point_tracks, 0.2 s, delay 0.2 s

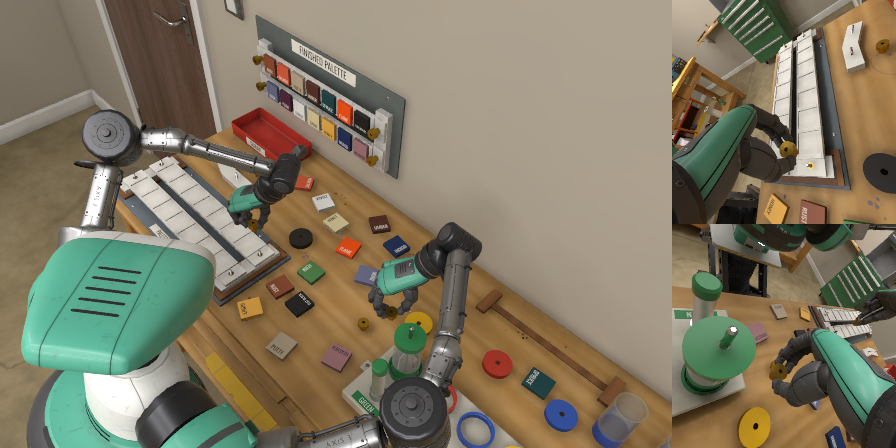R 115 174 1107, 0 68 73, -100 -2 3, 16, tips 15 32 124, 24 65 125, 6 61 124, -10 43 56, -22 42 51. L -187 -4 1244, 0 69 73, 92 28 -27, 16, tips 15 -32 124, 23 -63 125, 6 -63 125, -10 -43 56, -22 -42 51. Base. Camera 1042, -1 -68 -73
0: (396.4, 272.7, 1.019)
1: (400.6, 309.1, 1.107)
2: (383.0, 308.6, 1.108)
3: (0.015, 0.032, 0.124)
4: (0.024, 0.065, 0.125)
5: (0.006, 0.061, 0.124)
6: (-0.010, 0.043, 0.056)
7: (-0.022, 0.042, 0.051)
10: (246.2, 182.3, 1.156)
11: (259.7, 223.6, 1.239)
12: (245.7, 219.1, 1.249)
13: (0.015, -0.032, 0.124)
14: (0.023, -0.063, 0.125)
15: (0.006, -0.063, 0.125)
16: (-0.010, -0.043, 0.056)
17: (-0.022, -0.042, 0.051)
base: (0.000, 0.000, 0.000)

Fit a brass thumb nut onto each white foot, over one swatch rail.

0: (396.5, 271.6, 1.019)
1: (396.8, 308.1, 1.106)
2: (386.9, 307.8, 1.107)
3: (0.017, 0.051, 0.117)
4: (0.022, 0.052, 0.121)
5: (0.006, 0.054, 0.121)
7: (-0.021, 0.042, 0.051)
10: (246.3, 182.2, 1.156)
11: (256.8, 222.5, 1.241)
12: (248.6, 220.0, 1.246)
13: (0.018, -0.054, 0.116)
14: (0.022, -0.052, 0.121)
15: (0.006, -0.052, 0.120)
17: (-0.021, -0.041, 0.052)
base: (0.000, 0.002, 0.000)
